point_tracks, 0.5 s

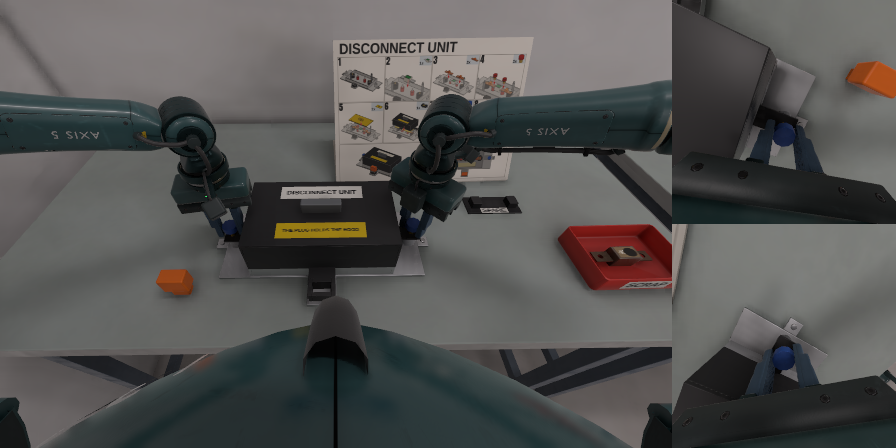R 146 3 533, 0 65 76, 71 54 -46, 26. L -198 7 530, -1 65 76, -98 14 -13, 26. Base. Head 0 50. Camera 458, 0 -64 -77
0: (427.9, 175.4, 0.442)
1: (401.9, 218.1, 0.544)
2: (422.2, 231.3, 0.523)
10: (208.3, 177.8, 0.439)
11: (217.0, 228.6, 0.527)
12: (242.2, 225.2, 0.533)
base: (0.000, 0.000, 0.000)
head: (-0.001, 0.873)

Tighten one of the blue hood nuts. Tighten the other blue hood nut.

0: (427.1, 175.0, 0.442)
1: (413.9, 217.8, 0.544)
2: (409.6, 231.5, 0.522)
10: (208.3, 177.3, 0.440)
11: (226.4, 220.2, 0.541)
12: (233.0, 233.0, 0.521)
